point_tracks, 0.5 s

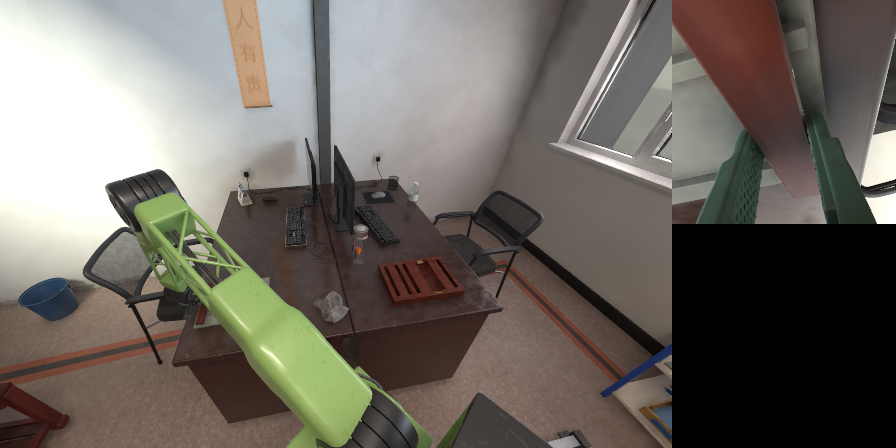R -595 359 1150, -8 47 88, -98 11 -15, 31. Base. Camera 979, 0 -81 -58
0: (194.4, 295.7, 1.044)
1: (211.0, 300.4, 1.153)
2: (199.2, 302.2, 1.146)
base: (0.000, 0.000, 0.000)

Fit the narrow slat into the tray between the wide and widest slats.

0: (200.6, 286.8, 1.012)
1: (214.3, 292.4, 1.122)
2: (204.0, 295.0, 1.111)
